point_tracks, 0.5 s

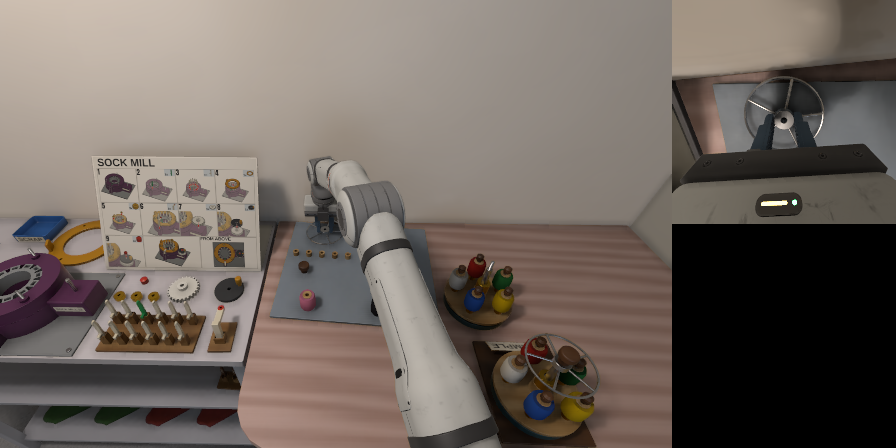R -35 12 1035, 1 68 73, 100 1 -2, 28. Base. Camera 721, 0 -76 -65
0: (322.6, 198.8, 0.948)
1: (316.4, 226.8, 1.036)
2: (331.5, 227.0, 1.035)
base: (0.000, 0.000, 0.000)

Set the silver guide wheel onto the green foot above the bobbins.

0: (350.8, 193.6, 0.875)
1: (342.1, 224.4, 0.963)
2: (356.8, 224.1, 0.963)
